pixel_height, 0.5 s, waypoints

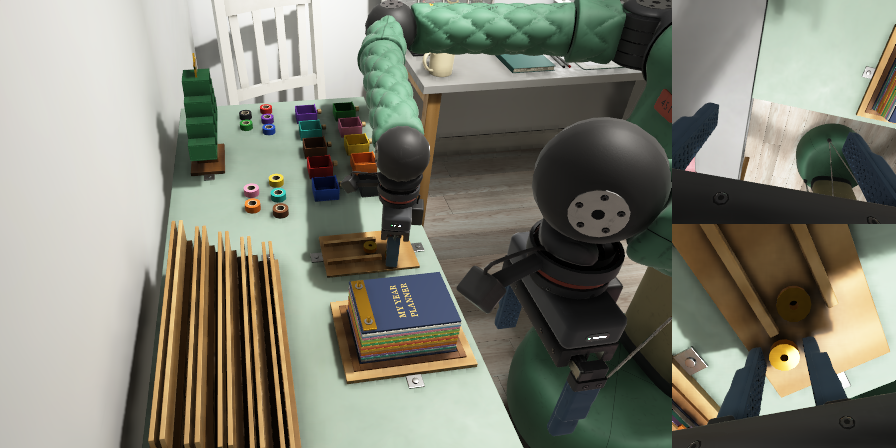R 109 671 764, 0 100 0, 10 0 99, 34. L 188 428 328, 0 100 0, -16 0 99, 110. Camera 684, 1 62 78, 100 -1 0

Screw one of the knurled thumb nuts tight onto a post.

R391251013500500500479 L531364256
